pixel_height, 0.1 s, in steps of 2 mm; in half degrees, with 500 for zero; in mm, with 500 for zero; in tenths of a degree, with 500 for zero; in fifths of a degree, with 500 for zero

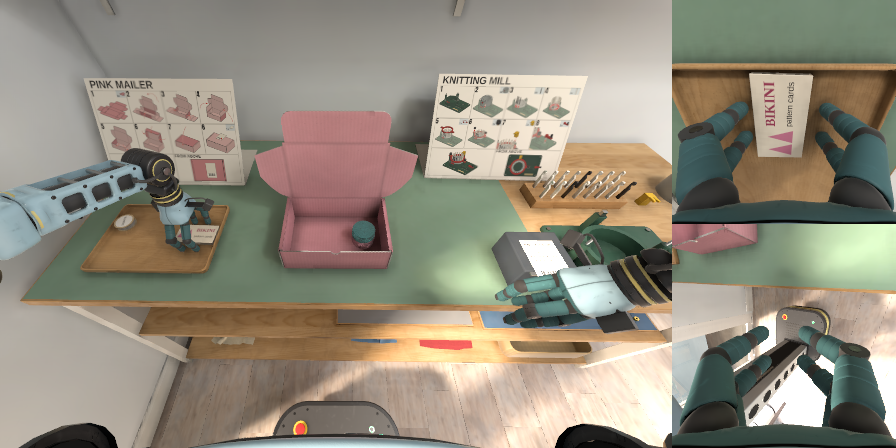R 300 422 159, -53 85 7, 85 53 5, 30, tips 19 -23 131, 19 23 131, -19 23 131, -19 -23 131. L -377 552 414, 0 100 0, -2 0 -100, 73, tips 18 45 131, 19 -45 131, -19 -45 131, -19 45 131. Base. Head 0 51. Camera 1372, 0 78 63, 100 0 0

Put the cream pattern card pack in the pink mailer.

R516308475i500501500m500500500r500501500 L194233410500500500488t501489500i500511500m500511500r500488500 B500500500
